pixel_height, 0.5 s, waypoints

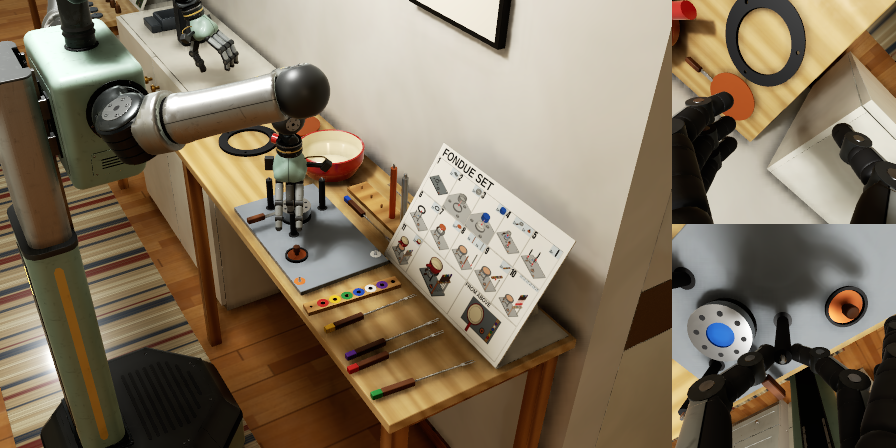R -111 1034 1503, 0 100 -1, -3 -1 -100, 10, tips 0 -16 144, 23 90 139, 0 12 145, -23 90 139. L -353 932 2077, 32 94 -9, -85 33 41, 88, tips 0 54 145, 23 -52 147, 0 -52 147, -23 -52 147. Base. Camera 1135, 0 59 81, 100 1 0

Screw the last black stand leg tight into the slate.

R291204100500633499490t500515494i500491505m500481491r500488506 L215063203500500500501t500500500i500500500m500500500r500500500 B500500500
